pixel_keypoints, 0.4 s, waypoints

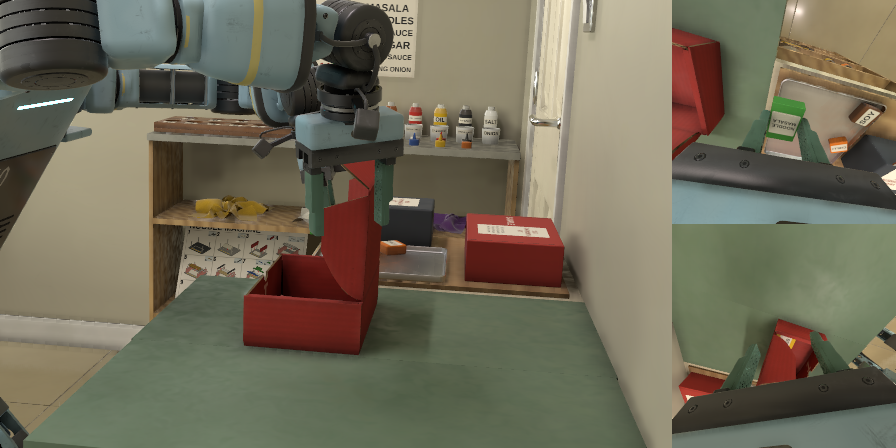R 15 -6 1063, 0 93 37, -91 15 -38, 70. L -11 -4 1478, 17 97 18, 10 -20 97, 39. Base. Camera 1192, 4 -98 -20

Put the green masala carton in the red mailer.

R513338500548483500476500500 L445401391463518393457531392 B500500500
